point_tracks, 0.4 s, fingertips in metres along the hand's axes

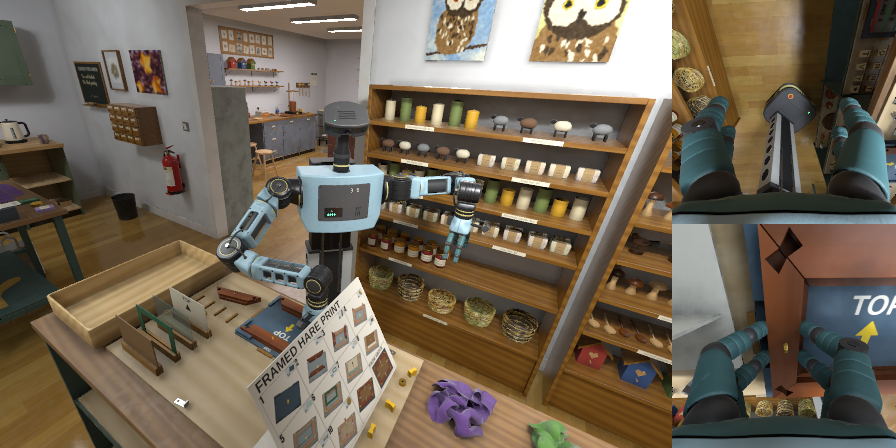R -64 356 992, -6 89 44, -85 -28 44, 28, tips 19 -22 130, 19 22 131, -19 22 131, -19 -23 130. L 430 95 1131, -4 91 42, -57 33 -76, 112, tips 19 66 131, 19 -66 131, -19 -66 131, -19 66 131. Base. Camera 787, 4 -91 -42
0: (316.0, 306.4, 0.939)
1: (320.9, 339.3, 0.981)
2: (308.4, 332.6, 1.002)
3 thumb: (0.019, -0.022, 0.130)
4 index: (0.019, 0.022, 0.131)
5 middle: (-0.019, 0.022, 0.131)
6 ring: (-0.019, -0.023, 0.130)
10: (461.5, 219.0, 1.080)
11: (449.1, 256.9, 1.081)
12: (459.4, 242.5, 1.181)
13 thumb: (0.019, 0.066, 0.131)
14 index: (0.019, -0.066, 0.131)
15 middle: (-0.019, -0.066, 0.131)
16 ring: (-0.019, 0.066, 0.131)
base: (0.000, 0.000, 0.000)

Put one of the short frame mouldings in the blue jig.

0: (316.0, 306.7, 0.938)
1: (321.9, 340.1, 0.979)
2: (307.4, 332.3, 1.004)
3 thumb: (0.019, -0.027, 0.130)
4 index: (0.019, 0.027, 0.131)
5 middle: (-0.019, 0.027, 0.131)
6 ring: (-0.019, -0.027, 0.130)
10: (461.6, 219.2, 1.080)
11: (449.2, 257.0, 1.081)
12: (459.4, 242.7, 1.181)
